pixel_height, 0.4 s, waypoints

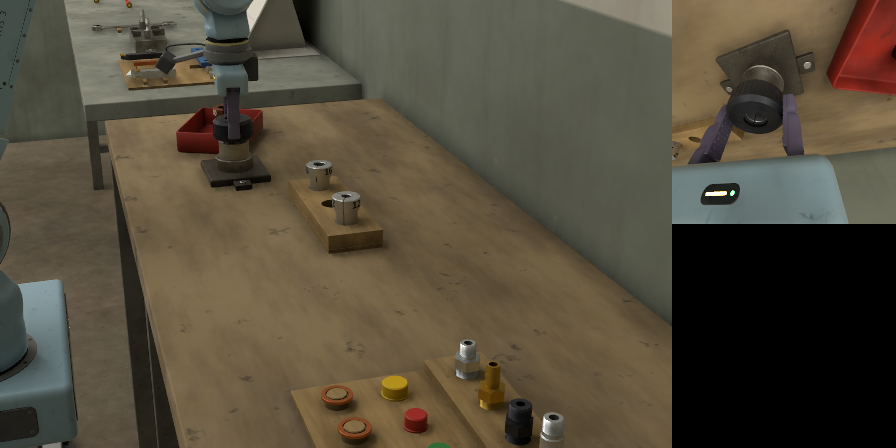R -162 409 1427, -1 100 0, -18 0 98, 57. Camera 489, 0 38 93, 100 1 0

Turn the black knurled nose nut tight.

R247119080499606499491
